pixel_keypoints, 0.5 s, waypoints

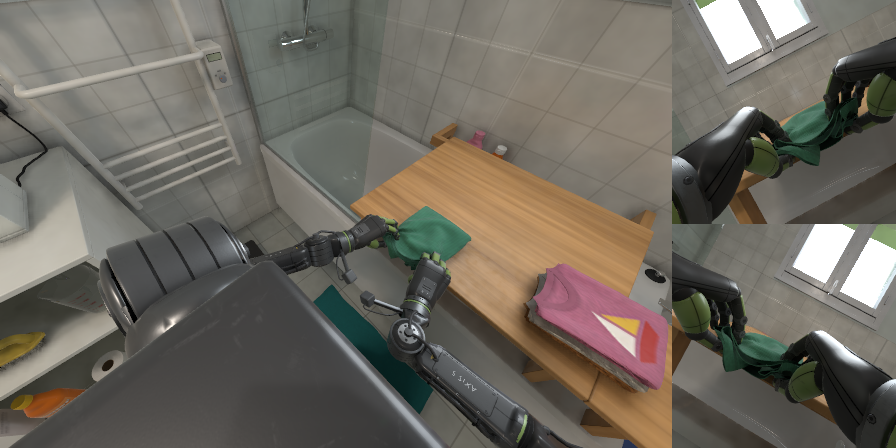R 228 106 621, 31 -13 94, 43 -87 -26, 13, tips 15 33 124, 21 60 125, 4 62 125, -13 57 122, -28 58 109. L 161 43 668, 71 24 66, -56 76 33, 10, tips 15 -34 124, 21 -57 125, 4 -61 125, -13 -54 122, -27 -56 109. Base. Head 45 52. Camera 1328, 0 -61 -79

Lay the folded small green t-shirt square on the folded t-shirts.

R587579492583561492587551497t501517495i499490497m500495498r500498499l500500500 L529505494553523492557516498t501482494i499509497m500506498r500500500l500501500 B500500500
